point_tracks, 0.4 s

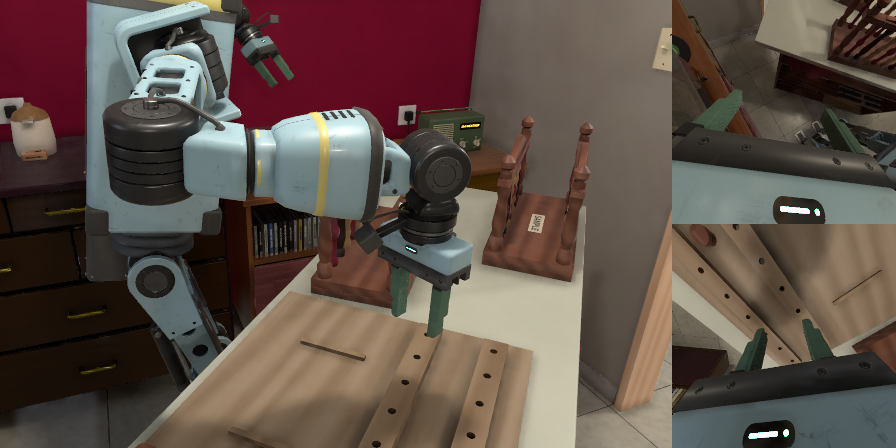R 105 120 729, -3 90 43, -67 -33 66, 50. L -154 -407 1562, 60 79 14, -31 39 -87, 110. Base. Camera 585, 2 -91 -42
0: (424.4, 232.6, 0.677)
1: (437.1, 327.3, 0.706)
2: (395.7, 303.6, 0.752)
10: (253.3, 41.7, 1.545)
11: (270.3, 81.4, 1.506)
12: (288.7, 73.8, 1.619)
base: (0.000, 0.000, 0.000)

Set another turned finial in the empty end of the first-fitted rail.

0: (417.7, 292.8, 0.597)
1: (421.8, 401.7, 0.618)
2: (396.9, 362.1, 0.678)
10: (253.3, 41.3, 1.545)
11: (270.4, 81.0, 1.505)
12: (288.8, 73.3, 1.618)
